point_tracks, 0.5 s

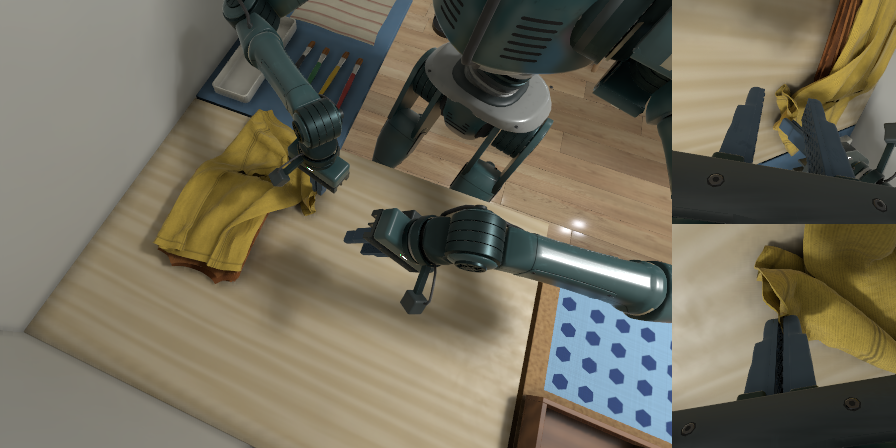R -35 -77 713, -3 37 93, -79 -58 21, 2. L 40 32 567, -60 6 80, -71 -51 -49, 31. Base. Camera 684, 1 -38 -93
0: (317.4, 154.7, 0.601)
1: (322.5, 189.5, 0.710)
2: (314.3, 183.5, 0.715)
10: (415.4, 240.6, 0.472)
11: (348.5, 234.7, 0.555)
12: (368.9, 249.3, 0.580)
base: (0.000, 0.000, 0.000)

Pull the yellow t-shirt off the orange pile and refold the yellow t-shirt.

0: (316.3, 145.9, 0.584)
1: (321.3, 182.5, 0.693)
2: (313.8, 177.1, 0.698)
10: (415.2, 240.7, 0.472)
11: (348.3, 234.8, 0.555)
12: (368.8, 249.3, 0.580)
